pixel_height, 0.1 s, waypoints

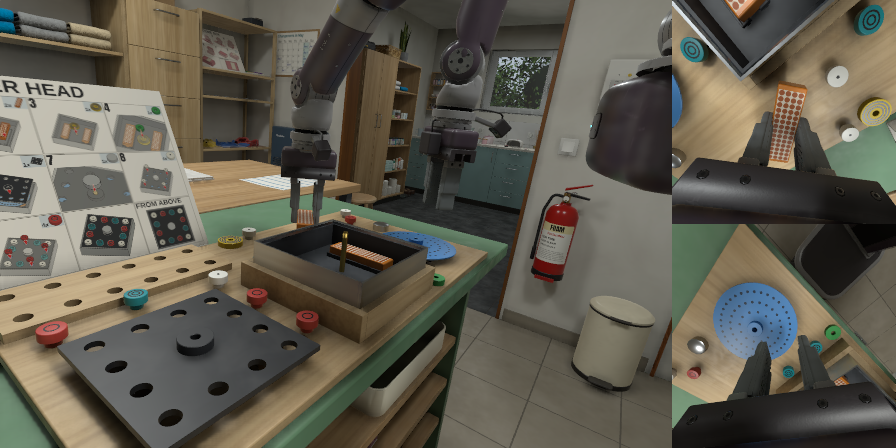R 193 134 658, -1 100 0, 29 0 -96, 35. L -40 192 686, 0 100 0, -100 0 -9, 29. Base. Camera 262, 3 28 96, 100 -9 0

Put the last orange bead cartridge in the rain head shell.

R437198128500500500500 L308186127500500500488 B500500500
